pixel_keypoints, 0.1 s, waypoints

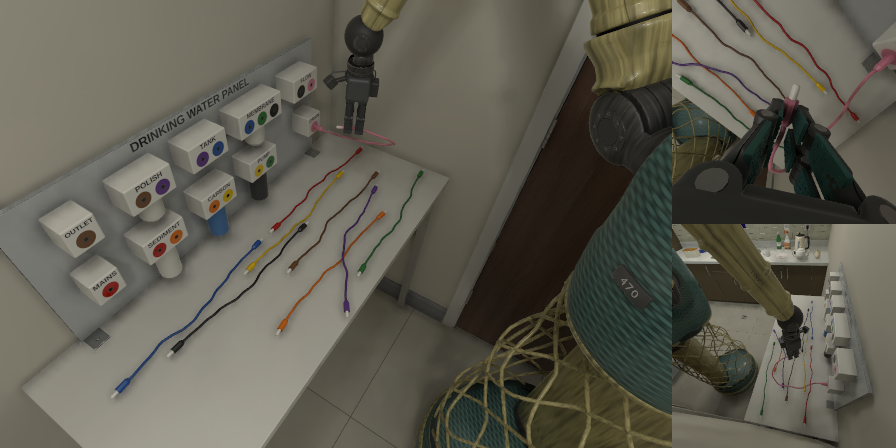R 47 -261 1074, -6 68 73, 9 -73 68, 13. Base. Camera 867, 4 -69 -72

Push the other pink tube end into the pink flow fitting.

R522267505515333510517328501 B500500500
